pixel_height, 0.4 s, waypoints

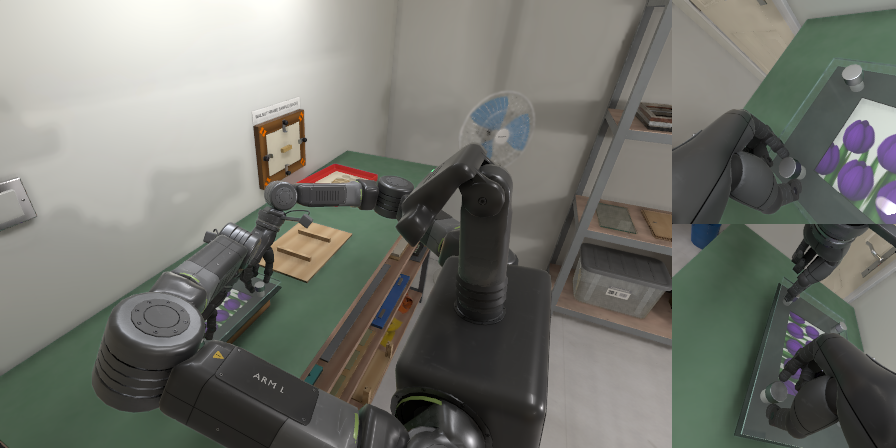R -182 574 700, 1 100 0, -63 0 -78, 18, tips 15 24 124, 16 70 126, 7 44 74, -10 40 66, -21 39 59. L -274 576 522, 0 100 0, 80 0 60, 15, tips 15 -25 124, 15 -68 126, 7 -44 74, -10 -40 66, -22 -40 59. Base. Camera 652, 1 50 87, 100 -1 0

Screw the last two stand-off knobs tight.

R258282078500470501490t500506500i500494500m500500500r500500500l500500500 L197339077500472500493t500494500i500503499m500500500l500500500 B500500500
